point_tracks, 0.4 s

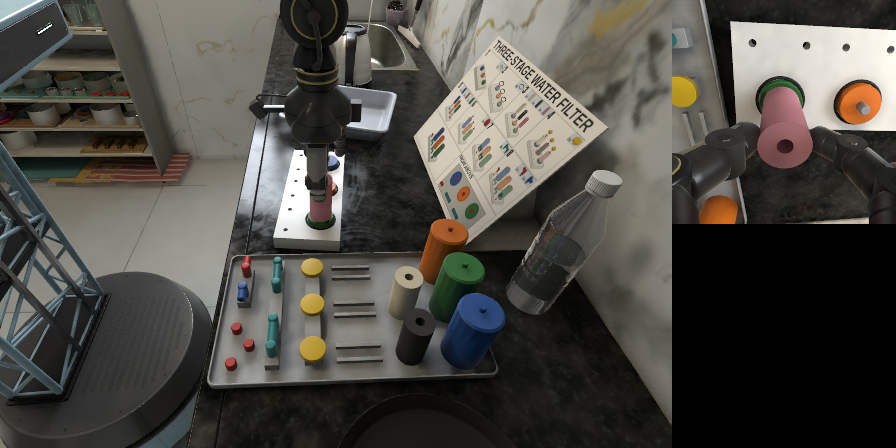R -28 -78 647, -1 69 72, 5 -72 69, 35, tips 0 -30 175, 30 94 176, 0 29 177, -30 99 175. Base. Camera 516, 3 -72 -69
0: (317.6, 118.0, 0.560)
1: (318.1, 189.0, 0.628)
2: (320.6, 169.3, 0.666)
3: (0.000, -0.030, 0.175)
4: (0.030, 0.094, 0.176)
5: (0.000, 0.029, 0.177)
6: (-0.030, 0.099, 0.175)
base: (0.000, 0.000, 0.000)

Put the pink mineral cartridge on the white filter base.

0: (317.2, 118.2, 0.560)
1: (317.9, 188.9, 0.628)
2: (320.3, 169.7, 0.665)
3: (0.000, -0.031, 0.175)
